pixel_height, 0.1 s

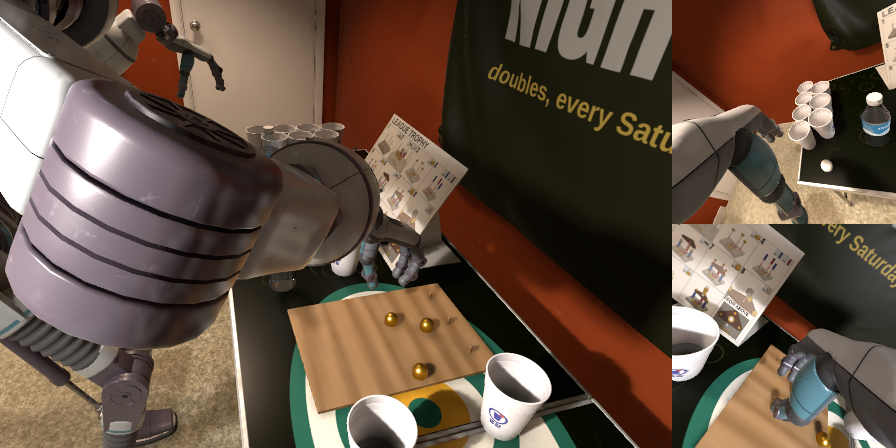R 127 517 656, 2 100 0, 93 -2 38, 40, tips 22 27 153, 33 88 154, 9 89 154. L -417 339 1364, 1 100 2, -69 3 -72, 119, tips 21 14 152, 30 -130 154, 6 -130 154. Base. Camera 624, 2 52 86, 100 -5 0

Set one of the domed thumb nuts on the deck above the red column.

R393298074501496500497t500502501i500500500m500499500 L201088284500500500500 B500500500
